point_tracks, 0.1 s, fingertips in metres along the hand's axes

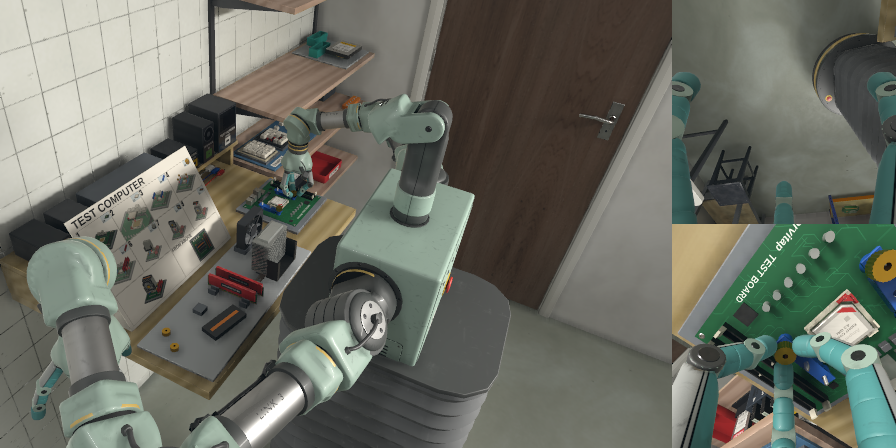R -131 -103 1705, -12 79 60, -97 -21 9, 17, tips 0 -16 146, 14 9 145, -14 8 146. L -337 244 782, -11 79 60, 9 -59 80, 142, tips 0 82 147, 71 -41 147, -71 -41 147. Base. Camera 1011, 12 -79 -60
0: (296.1, 157.5, 1.633)
1: (299.0, 191.6, 1.704)
2: (287.7, 189.2, 1.707)
3 thumb: (0.000, -0.016, 0.146)
4 index: (0.014, 0.009, 0.145)
5 middle: (-0.014, 0.008, 0.146)
10: (88.1, 337.2, 0.710)
11: (123.9, 348.7, 0.846)
12: (74.7, 444.3, 0.717)
13 thumb: (0.000, 0.082, 0.147)
14 index: (0.071, -0.041, 0.147)
15 middle: (-0.071, -0.041, 0.147)
base: (0.000, 0.000, 0.000)

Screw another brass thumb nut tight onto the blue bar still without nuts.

0: (296.1, 156.9, 1.633)
1: (298.4, 189.1, 1.712)
2: (287.6, 190.6, 1.698)
3 thumb: (0.000, -0.016, 0.145)
4 index: (0.015, 0.008, 0.145)
5 middle: (-0.014, 0.008, 0.145)
10: (88.2, 336.8, 0.710)
11: (124.0, 348.3, 0.847)
12: (74.9, 443.8, 0.717)
